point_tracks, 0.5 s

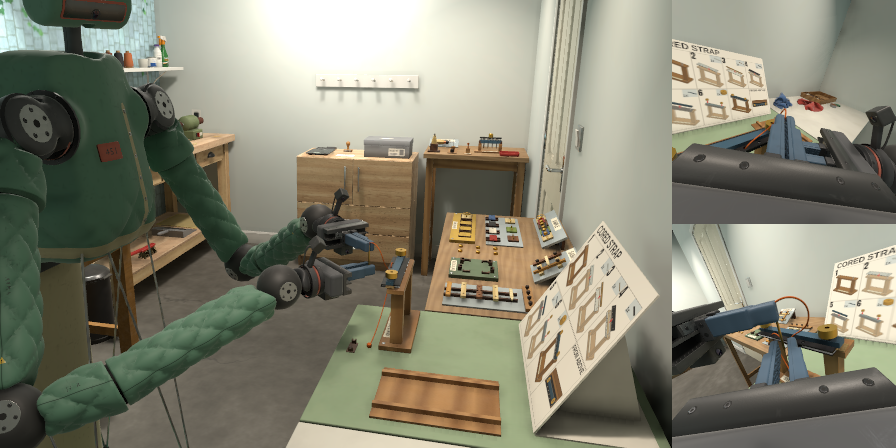R 65 96 1260, 85 -14 51, 52 24 -82, 12. L 66 46 1256, 53 24 -82, -85 15 -51, 2. Base. Camera 597, 1 -96 -27
0: (317.0, 277.9, 1.199)
1: (361.2, 265.5, 1.273)
2: (369.7, 269.9, 1.247)
10: (336.4, 230.4, 1.354)
11: (361.8, 245.3, 1.250)
12: (370.2, 243.6, 1.261)
base: (0.000, 0.000, 0.000)

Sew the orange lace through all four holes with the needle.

0: (315.4, 291.4, 1.188)
1: (360.1, 278.1, 1.262)
2: (368.6, 282.8, 1.236)
10: (340.0, 230.5, 1.352)
11: (366.1, 245.4, 1.249)
12: (373.8, 243.8, 1.259)
